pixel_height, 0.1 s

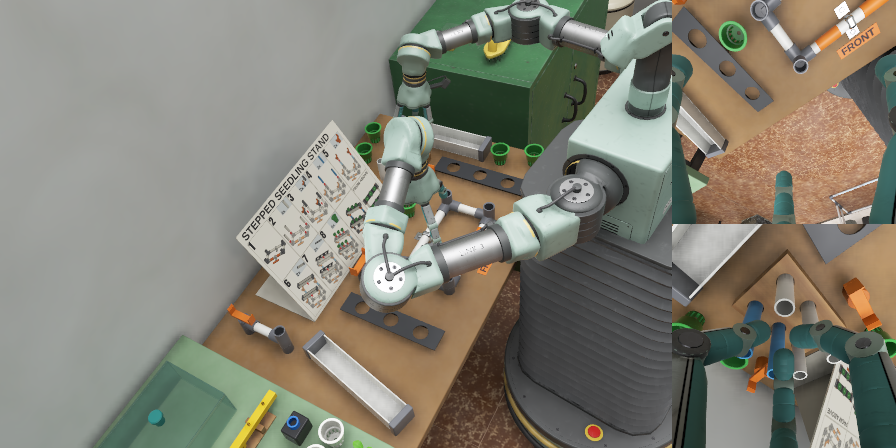R -24 1183 1327, -12 99 -2, -18 -5 -98, 16, tips 0 -21 144, 12 7 142, -12 7 142. L -28 1058 891, 0 100 0, 65 0 76, 142, tips 0 82 147, 71 -41 147, -71 -41 147. Base. Camera 1329, -15 75 64, 98 20 0

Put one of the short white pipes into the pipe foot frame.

R413125146500500500518t500495503i510506505m490506505 L420217270500500500500
